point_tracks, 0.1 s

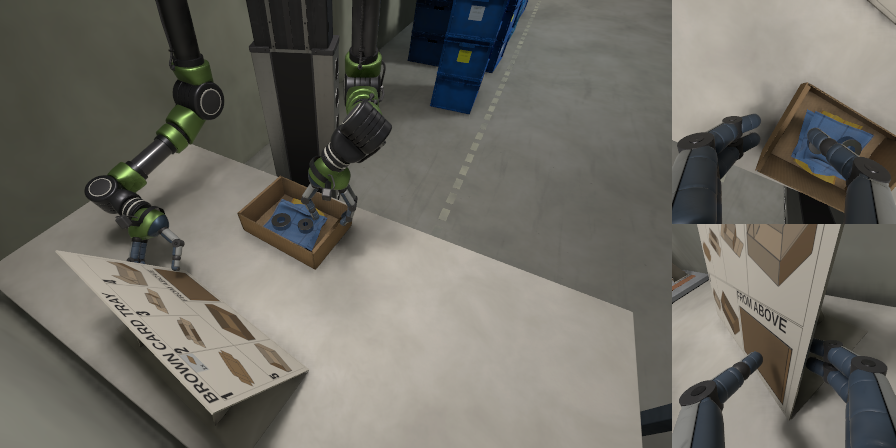R -405 107 718, 37 91 -16, -93 38 0, 46, tips 0 -32 145, 12 31 147, -12 31 146. L -14 -20 734, 0 75 66, -99 -10 11, 51, tips 0 35 146, 12 -33 146, -12 -33 147. Base. Camera 693, -2 -66 -76
0: (146.8, 221.8, 0.736)
1: (174.1, 263.6, 0.717)
2: (147.9, 274.2, 0.718)
3: (0.000, -0.032, 0.145)
4: (0.012, 0.031, 0.147)
5: (-0.012, 0.031, 0.146)
10: (328.3, 171.1, 0.655)
11: (314.4, 213.2, 0.737)
12: (343.8, 216.0, 0.730)
13: (0.000, 0.035, 0.146)
14: (0.012, -0.033, 0.146)
15: (-0.012, -0.033, 0.147)
base: (0.000, 0.000, 0.000)

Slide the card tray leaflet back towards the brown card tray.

0: (139.8, 218.4, 0.742)
1: (166.8, 259.7, 0.722)
2: (139.3, 270.7, 0.722)
3: (0.000, -0.034, 0.145)
4: (0.012, 0.033, 0.147)
5: (-0.012, 0.033, 0.146)
10: (328.5, 171.1, 0.655)
11: (314.4, 213.2, 0.737)
12: (343.9, 216.0, 0.730)
13: (0.000, 0.035, 0.145)
15: (-0.012, -0.034, 0.147)
